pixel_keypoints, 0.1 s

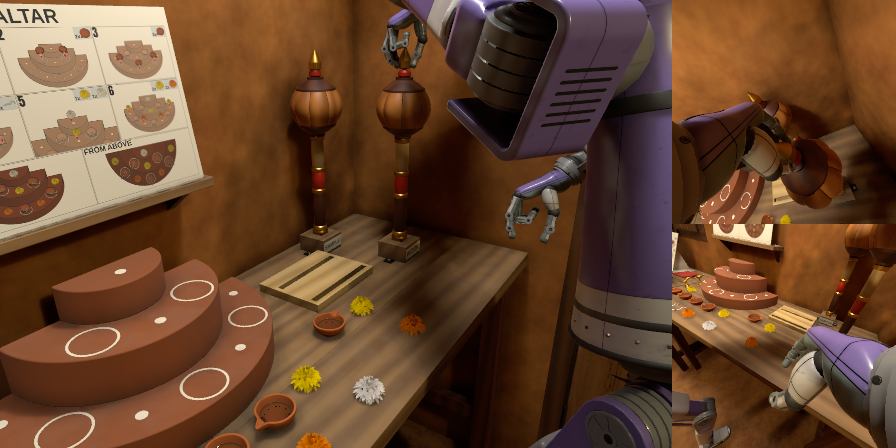R 388 21 997, -14 99 -2, -93 -12 36, 28, tips 15 17 124, 15 77 126, 6 43 75, -10 40 66. L 159 -370 1130, 2 93 37, 91 13 -39, 20, tips 16 -30 124, 24 -66 125, 5 -65 124, -10 -40 61. Base. Camera 562, -2 -93 -37

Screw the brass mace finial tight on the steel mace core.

R698427500700516501678512499t500500500m500500500r500500501 L569172500572258499563258501t503470487i498517494m500515493r500499498 B500500500
